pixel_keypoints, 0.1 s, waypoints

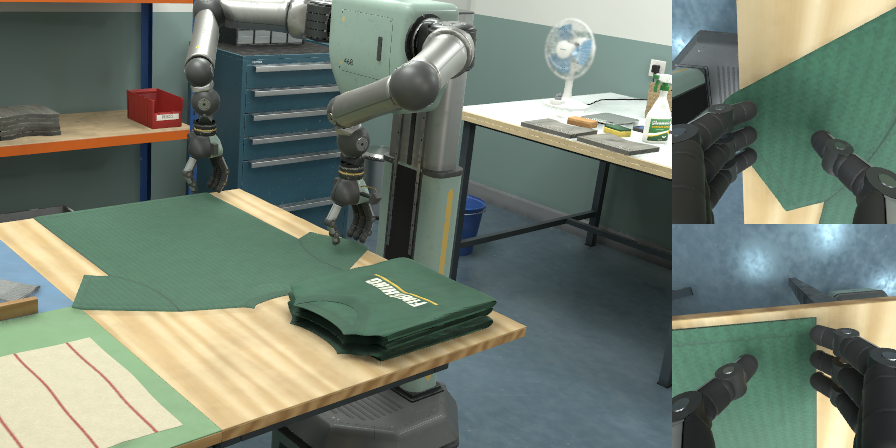R -359 -104 2412, -6 94 34, 78 -17 60, 44, tips 0 -32 145, 23 30 146, 0 30 146, -23 30 146. L 26 28 2116, -6 94 33, -77 16 -61, 45, tips 0 32 145, 23 -31 147, 0 -31 147, -23 -31 147. Base. Camera 733, 8 -94 -32

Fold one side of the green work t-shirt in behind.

R368383500357450499380444501t500500500i500500500m500500500r500500500 L513450501498525501521517503t500500500i500500500m500500500r500500500 B500500500
